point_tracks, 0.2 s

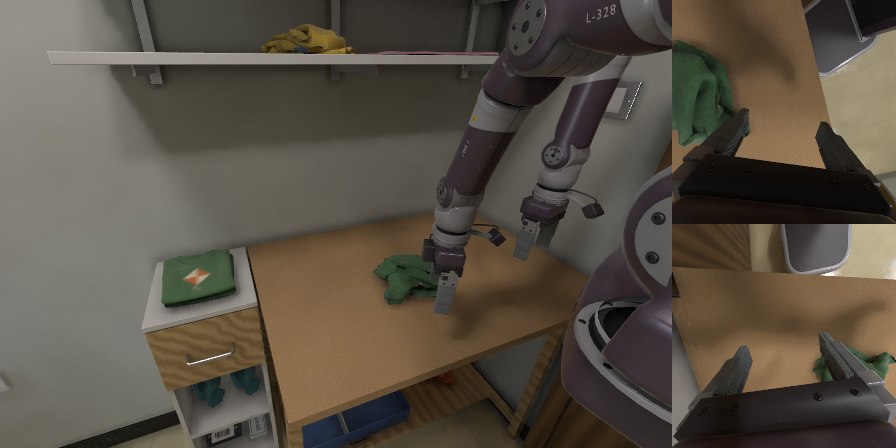R 467 55 736, 0 89 46, -83 25 -50, 94. L 217 140 652, -1 89 46, -19 46 -87, 94. Base. Camera 1322, 0 -89 -46
0: (547.8, 199.4, 0.681)
1: (543.5, 239.4, 0.764)
2: (519.0, 253.4, 0.707)
10: (448.3, 240.8, 0.596)
11: (441.1, 308.6, 0.603)
12: (435.6, 273.6, 0.702)
base: (0.000, 0.000, 0.000)

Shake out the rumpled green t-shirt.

0: (545.5, 199.4, 0.681)
1: (541.7, 239.3, 0.765)
2: (517.0, 253.4, 0.708)
10: (445.7, 241.2, 0.597)
11: (438.8, 308.9, 0.603)
12: (433.6, 274.0, 0.703)
base: (0.033, 0.029, -0.077)
